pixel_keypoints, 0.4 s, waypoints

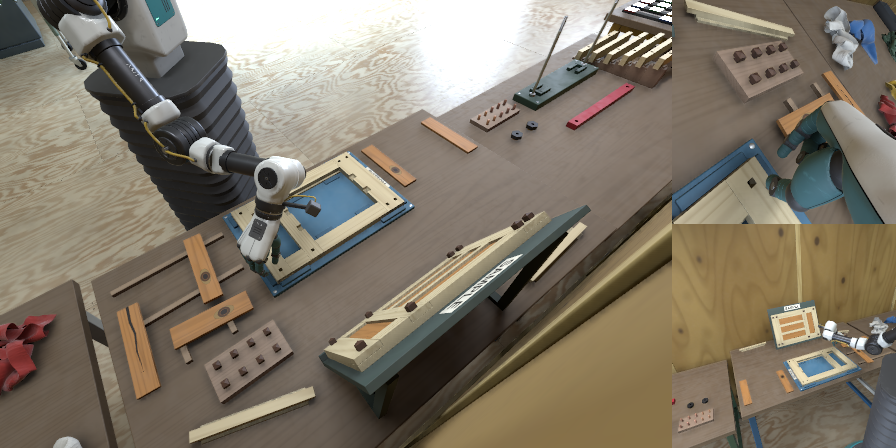R -156 99 783, 4 61 79, -50 70 -52, 10, tips 15 29 124, 15 65 125, 6 44 75, -10 40 66, -21 39 60. Base. Camera 1560, -6 -61 -79

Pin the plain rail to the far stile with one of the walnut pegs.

R423517500437554500430568500t500500500i500500500m500500499r500500500l500500500 B485456538
